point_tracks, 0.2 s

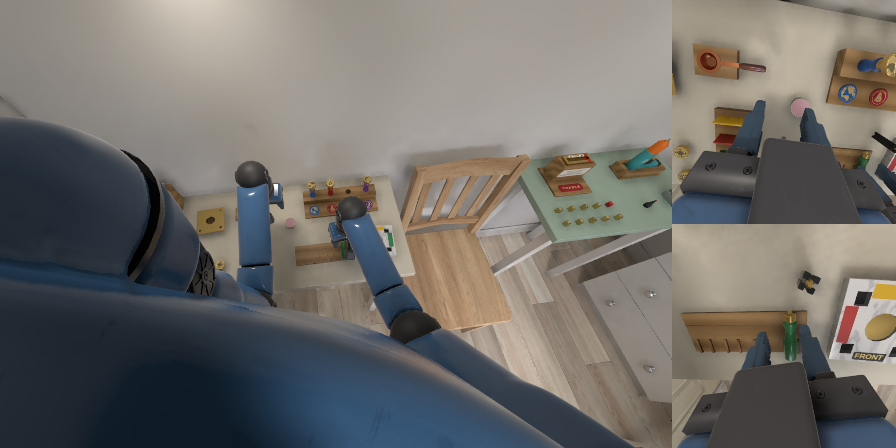R 20 57 887, -9 40 91, 96 -21 18, 39. L -205 -62 875, 0 24 97, 100 -8 2, 46. Base. Camera 1644, 0 -47 -88
0: (345.6, 225.9, 0.778)
1: (332.6, 242.4, 0.882)
2: (349.7, 238.4, 0.892)
10: (262.2, 190.5, 0.759)
11: (282.0, 203.1, 0.876)
12: (261.6, 204.7, 0.874)
base: (0.000, 0.000, 0.000)

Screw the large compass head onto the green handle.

0: (344.6, 227.0, 0.780)
1: (333.4, 242.7, 0.887)
2: (350.9, 240.1, 0.893)
10: (241.0, 198.8, 0.746)
11: (265.2, 207.4, 0.864)
12: (245.9, 215.8, 0.860)
